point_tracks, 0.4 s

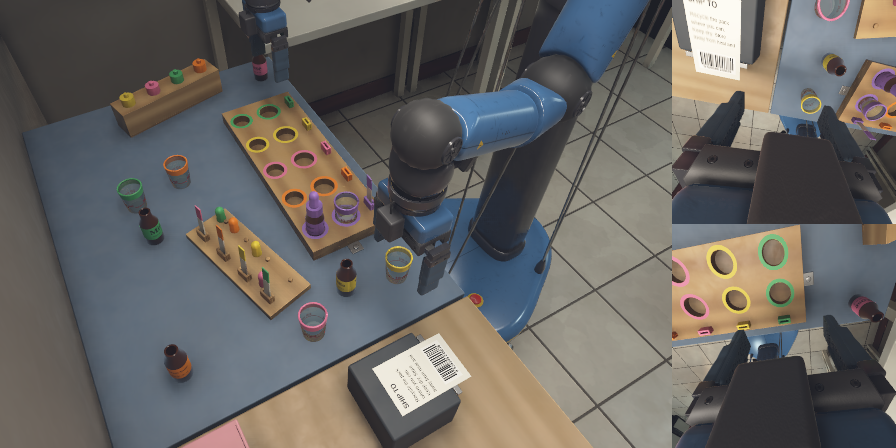R -135 -329 1107, 0 63 77, -51 -66 54, 94. L 96 46 754, 0 63 77, -51 -66 54, 94. Base. Camera 792, 0 -63 -77
0: (262.5, 5.1, 1.014)
1: (281.5, 75.3, 1.076)
2: (256.4, 47.1, 1.138)
10: (414.1, 197.9, 0.662)
11: (381.3, 228.4, 0.785)
12: (429.4, 285.9, 0.723)
base: (0.000, 0.000, 0.000)

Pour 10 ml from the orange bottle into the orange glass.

0: (262.1, 5.3, 1.015)
1: (281.1, 75.5, 1.076)
2: (256.0, 47.3, 1.138)
10: (413.3, 198.0, 0.662)
11: (380.7, 228.5, 0.786)
12: (428.7, 286.0, 0.723)
base: (0.060, -0.040, -0.076)
